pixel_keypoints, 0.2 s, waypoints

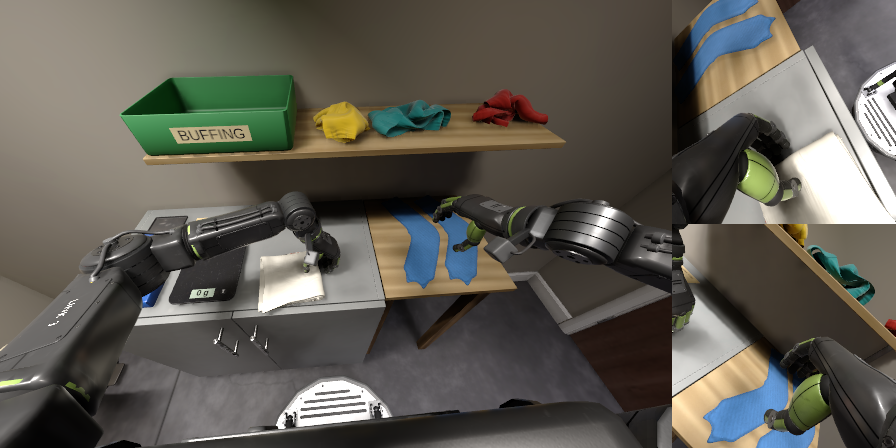R 249 18 497, -10 47 88, -34 -85 41, 60, tips 14 10 124, 21 84 126, 4 84 125, -13 85 122, -28 86 109. L -52 124 625, -35 69 63, -89 -5 -44, 41, tips 15 -19 125, 21 -75 125, 4 -75 125, -12 -76 122, -28 -78 110. Base. Camera 1382, 0 -67 -74

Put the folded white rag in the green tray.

R647466500621536497600486503t500500500i500500500m500500500r500501500l500500500 L495525503469566499491564505t500500500i500500500r500500500l500500500 B500500500
